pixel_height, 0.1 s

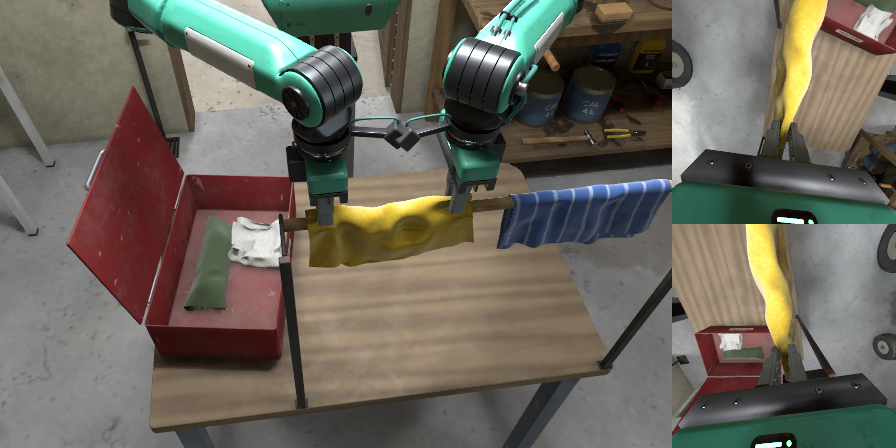R -17 610 532, 0 100 -1, 14 -1 -99, 13. L 165 611 555, 0 100 0, -14 0 99, 14. Base. Camera 1091, 0 77 64, 100 0 0

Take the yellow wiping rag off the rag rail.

R324209483500500500497 L455197483499500500497 B500500500
